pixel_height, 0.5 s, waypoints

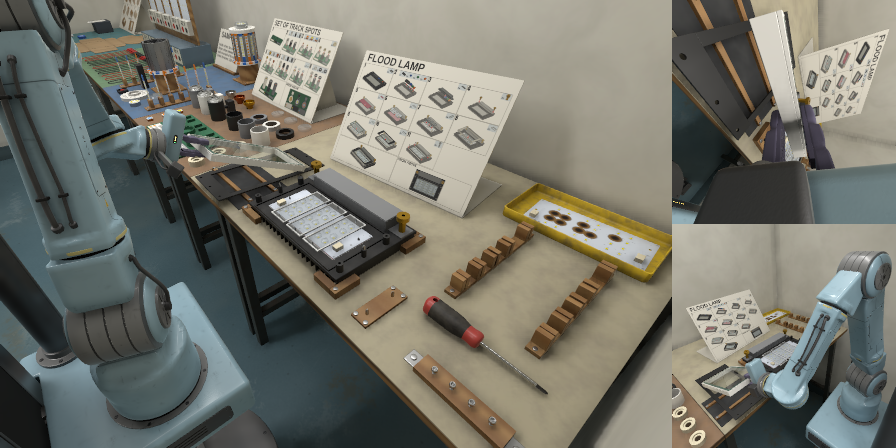R -323 377 777, 70 44 56, 34 -90 28, 17. Base. Camera 499, -2 61 79, 100 3 0

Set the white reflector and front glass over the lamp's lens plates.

R217109204474500533483 B500500500
